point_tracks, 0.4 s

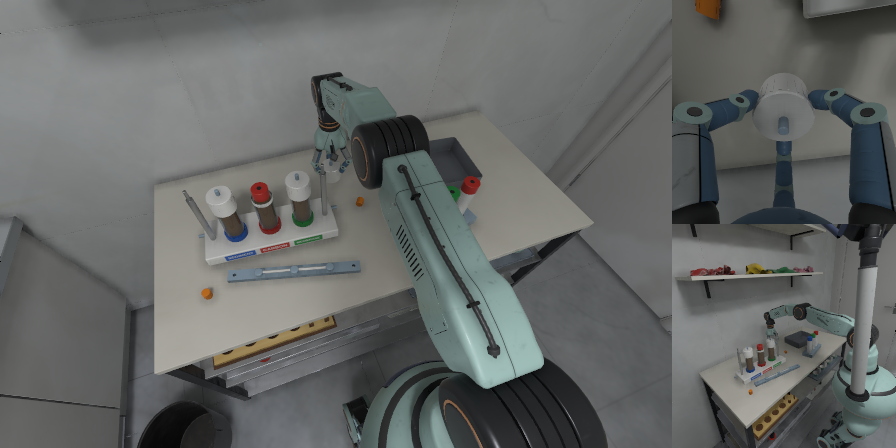R -16 -181 935, 1 58 82, -93 -30 22, 54, tips 0 -35 146, 30 17 146, -31 18 146. Base. Head -19 55. Camera 747, 0 -57 -82
0: (328.9, 133.4, 0.837)
1: (340.9, 168.1, 0.926)
2: (318.9, 161.9, 0.943)
3: (0.000, -0.035, 0.146)
4: (0.030, 0.017, 0.146)
5: (-0.031, 0.018, 0.146)
base: (0.000, 0.000, 0.000)
head: (-0.333, 0.961)

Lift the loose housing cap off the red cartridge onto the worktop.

0: (330.3, 143.4, 0.868)
1: (339.5, 175.3, 0.960)
2: (322.7, 170.0, 0.974)
3: (0.000, -0.019, 0.141)
4: (0.010, 0.005, 0.139)
5: (-0.010, 0.006, 0.138)
